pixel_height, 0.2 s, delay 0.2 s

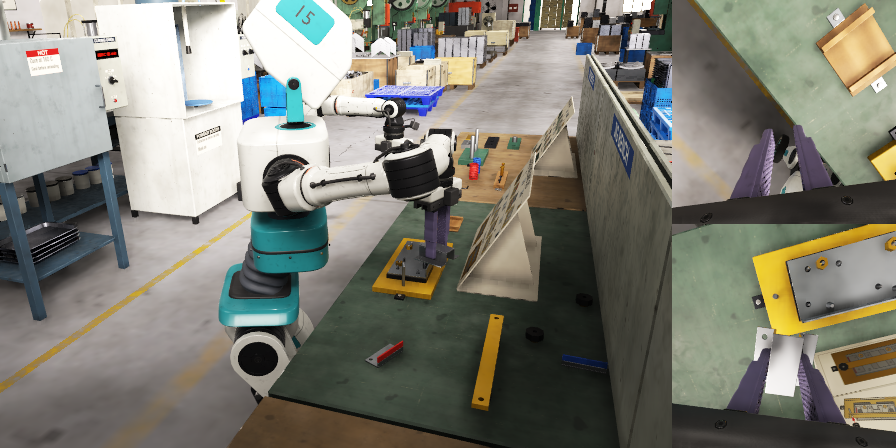R 222 540 1203, 0 100 0, 68 0 73, 36. L 172 551 1744, 0 100 0, 64 0 -77, 26. Base. Camera 668, -1 36 93, 100 3 0

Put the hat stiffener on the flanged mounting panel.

R421237117500472500490 L392186117500500500500 B500500500
